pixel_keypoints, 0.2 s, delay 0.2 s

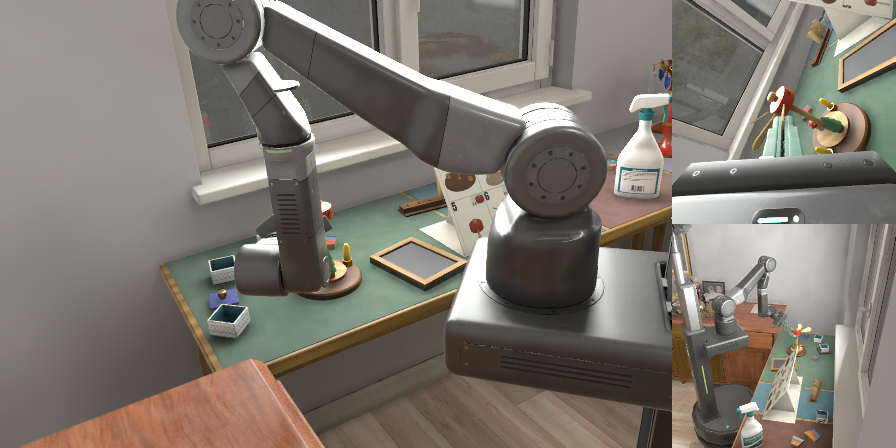R -55 7 1092, 24 -27 93, 64 76 6, 2. Base. Camera 645, -9 -90 -43

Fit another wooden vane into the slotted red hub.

R418530521454497509459508507 B500500500
